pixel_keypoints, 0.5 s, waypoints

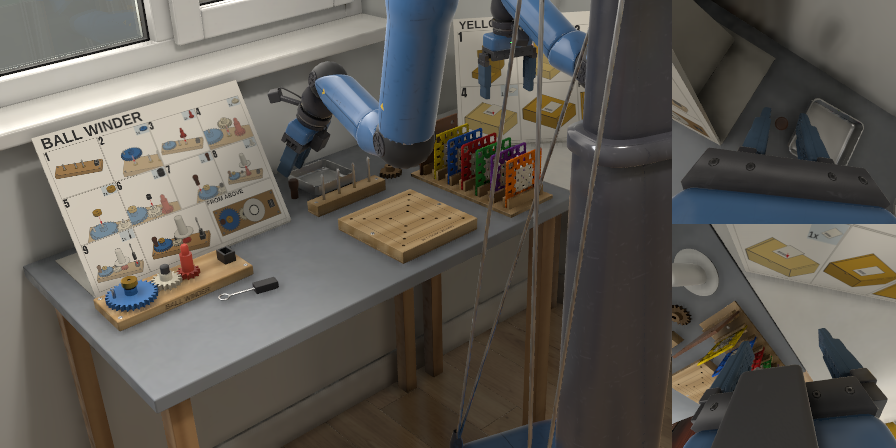R 370 -294 1862, 7 89 45, 94 -21 26, 94. L -94 -123 1796, -36 68 64, 51 -43 74, 37. Base. Camera 776, -7 -89 -45

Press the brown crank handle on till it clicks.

R670215500 L476368509464424508449439508 B500500500
